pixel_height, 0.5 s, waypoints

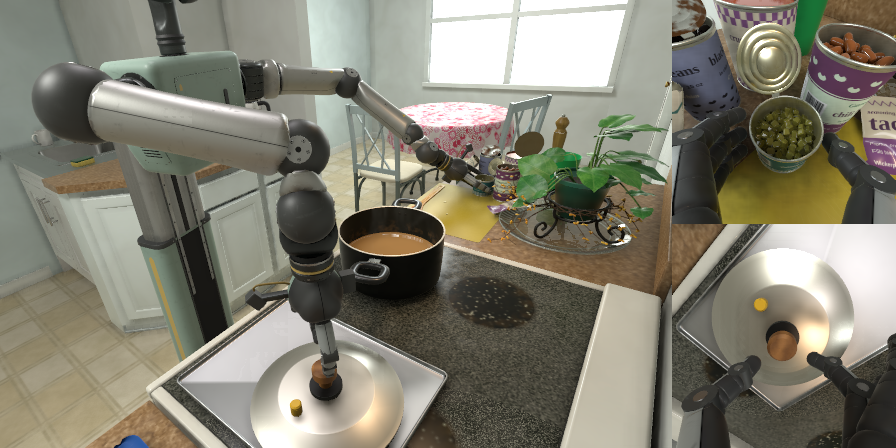R -49 439 437, 1 100 0, -27 0 96, 50, tips 0 -34 145, 23 102 129, 0 33 147, -23 101 131. L 477 519 1264, 83 55 3, 3 0 -100, 82, tips 0 51 145, 23 -49 147, 0 -49 147, -23 -49 147. Base. Camera 550, -3 45 89, 100 6 0

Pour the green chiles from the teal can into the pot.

R322349111500500500501t500500500m500500500r500502498 L480183031500500500487t500494500i500509500m500509500r500509500 B500500500
